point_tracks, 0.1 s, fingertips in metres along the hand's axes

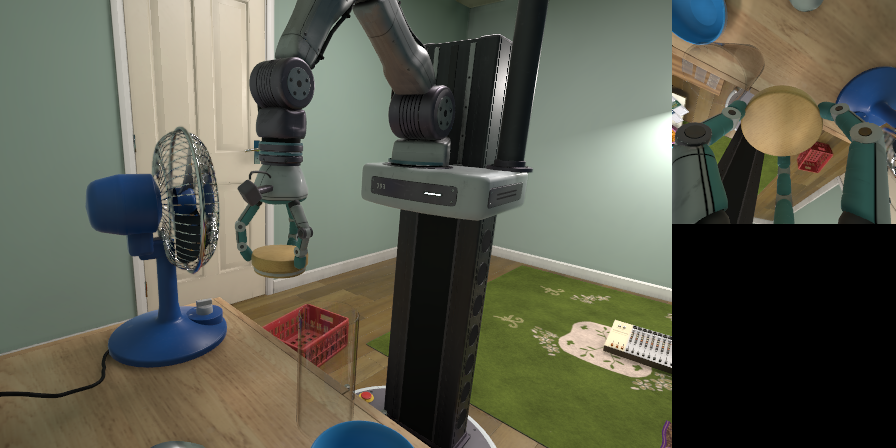R -82 40 547, -5 97 22, -69 -20 70, 73, tips 0 -46 123, 37 21 123, -36 21 123. Camera 402, 4 -97 -23
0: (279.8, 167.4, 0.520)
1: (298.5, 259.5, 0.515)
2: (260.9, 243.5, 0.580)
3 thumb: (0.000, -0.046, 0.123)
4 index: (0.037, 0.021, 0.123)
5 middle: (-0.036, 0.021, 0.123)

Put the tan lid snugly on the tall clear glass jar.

0: (308.3, 168.2, 0.486)
1: (328.1, 264.2, 0.490)
2: (285.6, 251.0, 0.537)
3 thumb: (0.000, -0.016, 0.116)
4 index: (-0.001, -0.001, 0.107)
5 middle: (0.000, 0.000, 0.108)
